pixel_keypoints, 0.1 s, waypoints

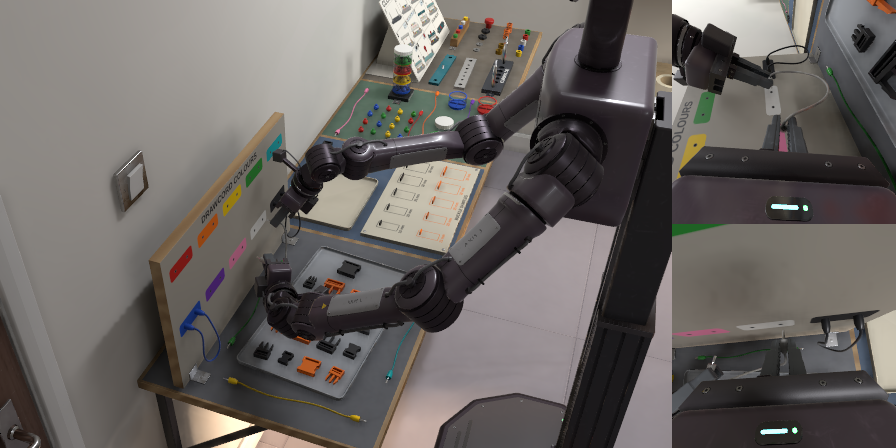R -136 -11 1826, -52 58 63, 36 -52 78, 10. L -150 84 1738, -26 -49 83, -11 87 48, 10. Base. Camera 1276, 0 -78 -63

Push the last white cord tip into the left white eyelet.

R466445500439495502443489497 L443601500431562499432550501 B500500500
